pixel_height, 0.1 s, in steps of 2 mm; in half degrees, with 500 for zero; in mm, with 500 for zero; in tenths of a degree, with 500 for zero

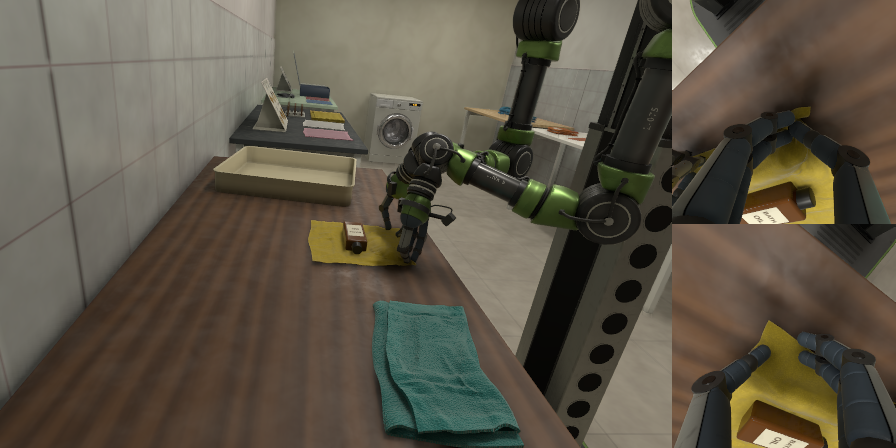R 204 411 1035, 1 100 -1, 65 -2 -76, 30, tips 0 -24 145, 12 23 147, -12 23 147. L 213 405 858, 6 99 10, -55 12 -83, 0, tips 0 15 143, 12 3 145, -12 3 144. Base. Camera 1249, 4 37 93, 99 -10 0

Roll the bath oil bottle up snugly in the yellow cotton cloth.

R394228418497500499495t500504500i500495500m500495500 L409254422t500494498i500504497m500504498 B500500500
